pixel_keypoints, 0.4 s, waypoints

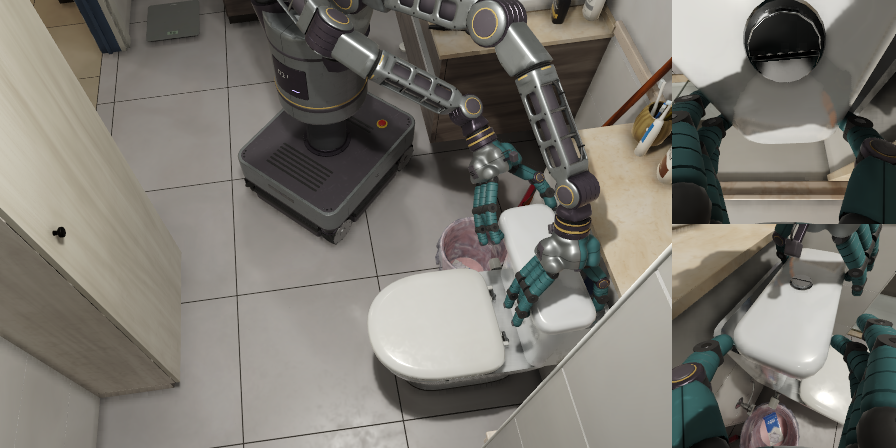R 538 -21 1685, 48 88 4, -85 47 -23, 163, tips 0 -101 232, 37 125 232, 0 91 235, -37 125 232. L 595 217 1550, 8 85 52, 100 -9 -1, 163, tips 0 100 233, 37 -125 231, 0 -91 236, -37 -125 232. Camera 2260, -5 -51 -86

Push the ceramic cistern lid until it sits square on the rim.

R662431497712456490656511499t500494501i500535479m500511500r500535479 L724563492761611487685625499t500502500i500476486m500491499r500476486
